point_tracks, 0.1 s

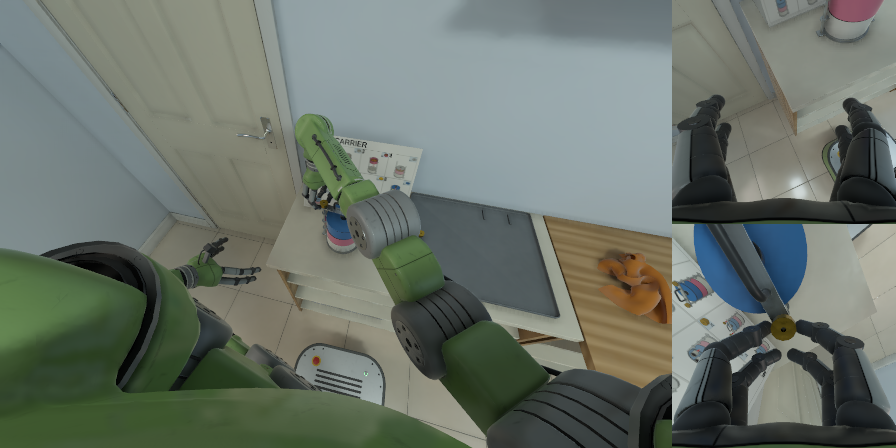R -52 -81 753, 0 56 83, -76 54 -37, 23, tips 18 -20 146, 18 20 146, -18 11 144, -18 -11 144. L -302 108 690, 39 -13 91, 77 58 -24, 126, tips 18 74 147, 18 -74 147, -18 -74 147, -18 74 147. Base. Camera 766, 0 -56 -83
0: (317.2, 171.9, 0.654)
1: (324.4, 195.6, 0.761)
2: (314.3, 202.0, 0.745)
3: (0.018, -0.020, 0.146)
4: (0.018, 0.020, 0.146)
5: (-0.018, 0.011, 0.144)
6: (-0.018, -0.011, 0.144)
10: (200.7, 270.8, 0.581)
11: (253.3, 273.3, 0.672)
12: (221.6, 243.8, 0.708)
13: (0.018, 0.074, 0.147)
14: (0.018, -0.074, 0.147)
15: (-0.018, -0.074, 0.147)
16: (-0.018, 0.074, 0.147)
base: (0.000, 0.000, 0.000)

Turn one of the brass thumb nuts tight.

0: (319.9, 171.0, 0.656)
1: (325.9, 197.3, 0.757)
2: (317.6, 198.7, 0.753)
3: (0.018, -0.015, 0.145)
4: (0.018, 0.013, 0.145)
10: (200.6, 270.8, 0.581)
11: (253.2, 273.3, 0.672)
12: (221.5, 243.8, 0.708)
